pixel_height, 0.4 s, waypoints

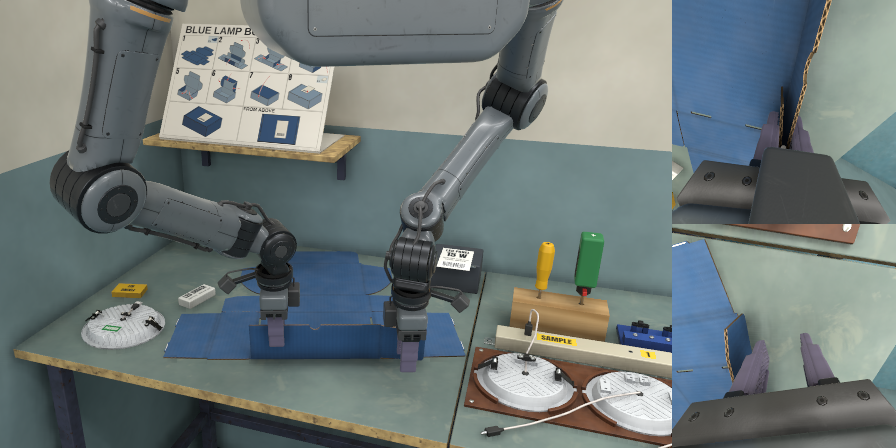R 136 639 976, 0 99 10, 2 10 -99, 41. L -109 632 1033, 0 99 11, 3 11 -99, 16. Base. Camera 687, 0 36 93, 100 -1 0

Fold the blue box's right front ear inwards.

R404341051501500500544 L276335055500500500499 B500500500
